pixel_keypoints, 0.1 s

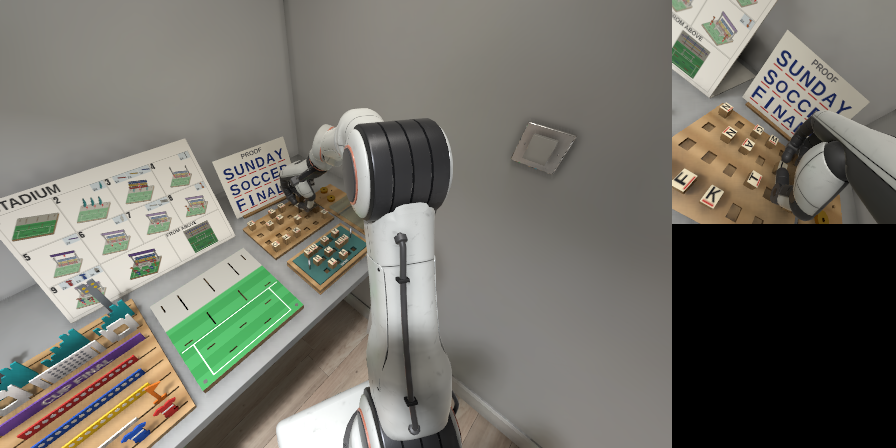R -120 -58 933, 0 72 69, -72 -48 50, 1, tips 25 49 155, 26 82 156, 9 61 100, -14 57 90, -30 56 81. Camera 637, 0 -72 -70

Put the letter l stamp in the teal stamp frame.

R458421489463468493461466488t501507497i501494497m500500497r500501496l501501497
